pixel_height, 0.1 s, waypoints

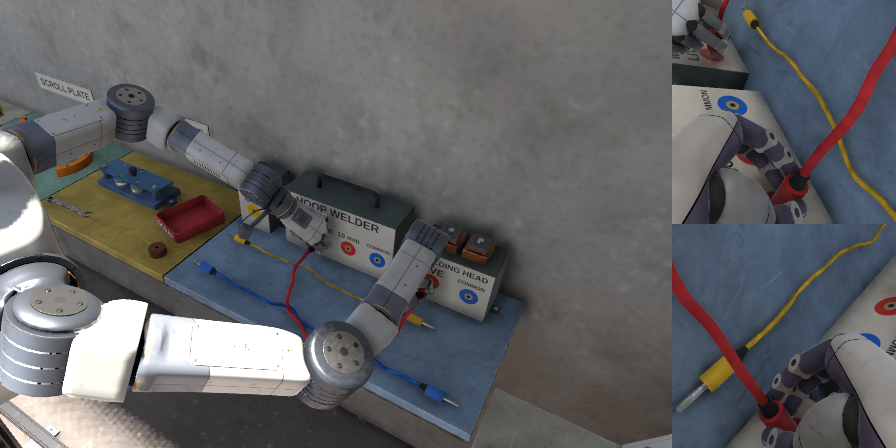R 195 787 769, 58 78 23, -77 44 47, 15, tips 14 31 124, 25 61 125, 6 61 125, -11 43 56, -22 42 51. L -49 785 920, 14 86 49, -85 -15 51, 15, tips 16 -33 124, 23 -64 125, 6 -63 124, -11 -43 56, -22 -42 51. Base. Camera 853, 0 62 79, 100 -1 0

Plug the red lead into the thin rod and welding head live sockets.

R423284066500500500485t503530488i497484494m499487494r500500500l500500500 L316238068501500500487t502466484i497520492m499516493r501501501l501501500 B500500500
